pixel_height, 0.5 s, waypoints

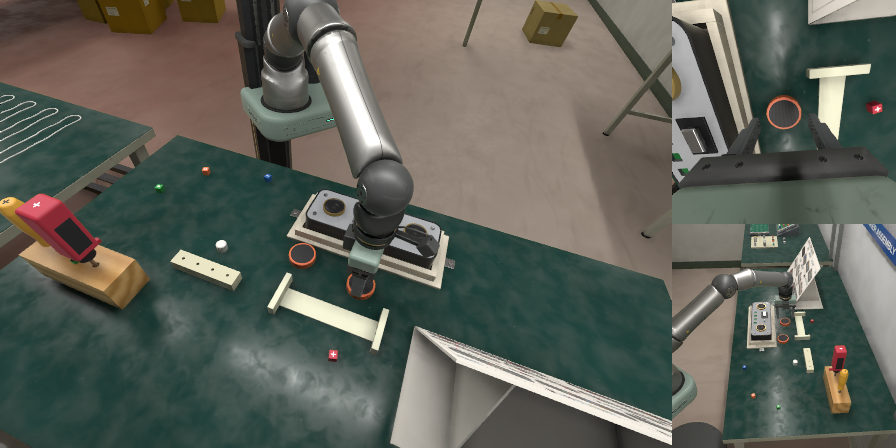R 86 507 315, 0 100 0, -35 0 -94, 69. Base. Camera 550, 5 76 65, 100 -6 0

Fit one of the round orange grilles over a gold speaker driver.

R361278023500500500507 B500500500
